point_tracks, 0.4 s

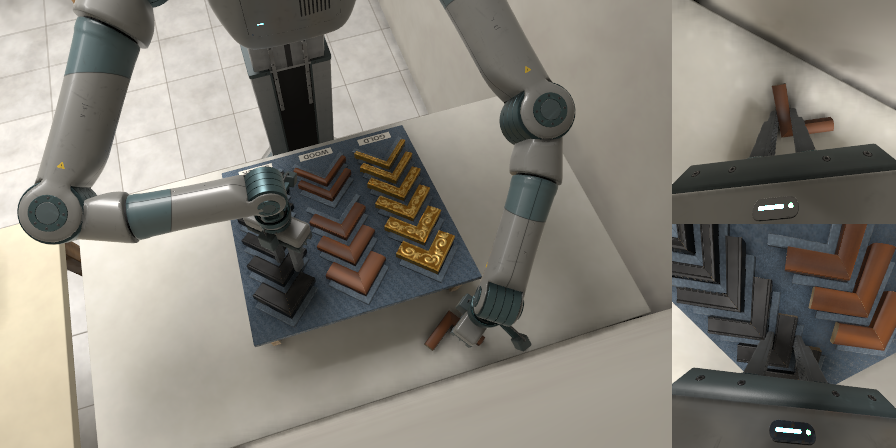R -104 82 1017, 8 54 84, 87 37 -32, 38. L 293 235 1047, 1 37 93, -64 72 -27, 23. Base. Camera 1086, -2 -37 -93
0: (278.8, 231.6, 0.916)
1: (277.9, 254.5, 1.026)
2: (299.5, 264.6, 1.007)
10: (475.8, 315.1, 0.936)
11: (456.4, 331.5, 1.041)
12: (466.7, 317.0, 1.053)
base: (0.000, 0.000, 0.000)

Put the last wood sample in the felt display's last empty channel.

0: (277.5, 229.2, 0.906)
1: (276.8, 252.7, 1.016)
2: (298.6, 262.8, 0.997)
10: (478.4, 313.4, 0.915)
11: (461.0, 326.2, 1.024)
12: (465.9, 319.3, 1.029)
